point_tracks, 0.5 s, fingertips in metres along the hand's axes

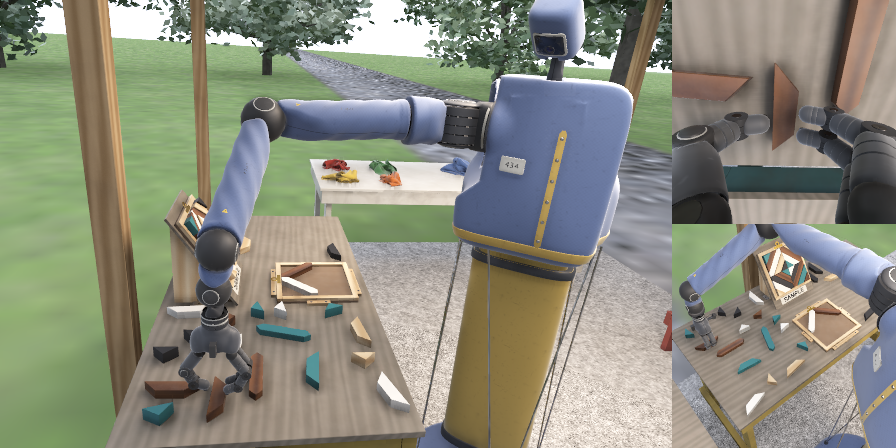R -281 388 1121, -6 93 35, 99 2 11, 33, tips 0 -29 159, 15 27 160, -15 27 160. Base. Camera 1659, 6 -93 -35
0: (214.8, 344.2, 1.078)
1: (204.8, 387.1, 1.118)
2: (227.6, 386.8, 1.124)
3 thumb: (0.000, -0.029, 0.159)
4 index: (0.015, 0.027, 0.160)
5 middle: (-0.015, 0.027, 0.160)
base: (0.000, 0.000, 0.000)

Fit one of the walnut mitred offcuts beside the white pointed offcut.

0: (216.0, 351.7, 1.088)
1: (206.3, 394.2, 1.127)
2: (228.1, 393.8, 1.133)
3 thumb: (0.000, -0.025, 0.159)
4 index: (0.015, 0.024, 0.160)
5 middle: (-0.015, 0.025, 0.160)
